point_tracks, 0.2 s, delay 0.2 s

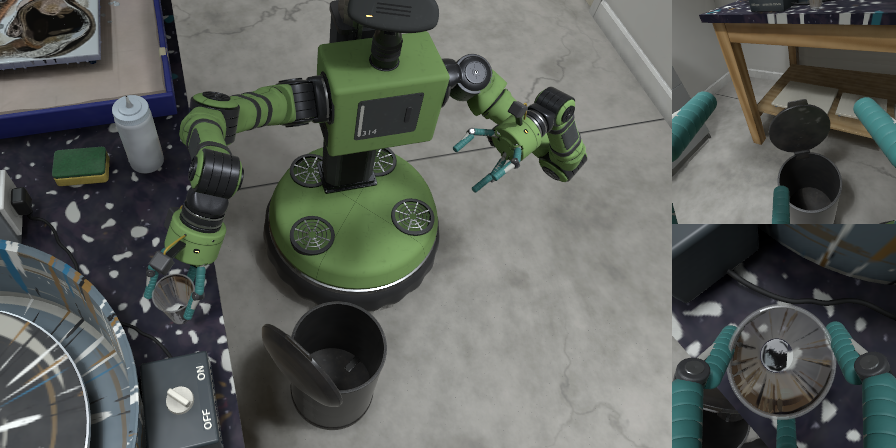R -259 118 986, -37 83 41, -90 -21 -38, 69. L 266 -98 1184, -76 61 -23, -63 -78 3, 102. Camera 1825, 6 -54 -84
0: (194.8, 234.5, 0.937)
1: (201.7, 300.6, 1.003)
2: (146.2, 291.3, 0.969)
10: (515.7, 136.5, 1.211)
11: (452.5, 147.9, 1.186)
12: (492.7, 196.7, 1.182)

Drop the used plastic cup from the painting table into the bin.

0: (203.8, 213.4, 0.914)
1: (213.4, 284.0, 0.976)
2: (157.7, 275.3, 0.948)
10: (515.6, 136.6, 1.211)
11: (452.4, 148.0, 1.186)
12: (492.6, 196.8, 1.182)
